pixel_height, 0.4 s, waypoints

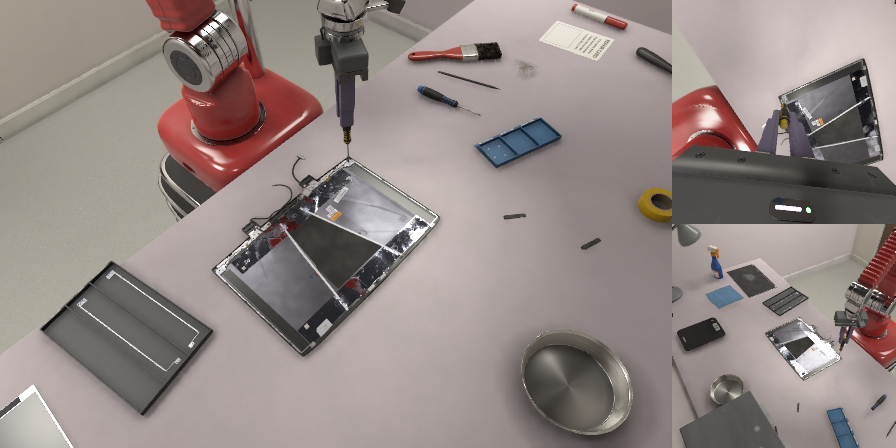R -20 584 658, -4 100 -1, 22 0 -98, 17. Camera 720, -5 82 58, 100 6 0

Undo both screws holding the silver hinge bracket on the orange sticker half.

R344115133500409500491
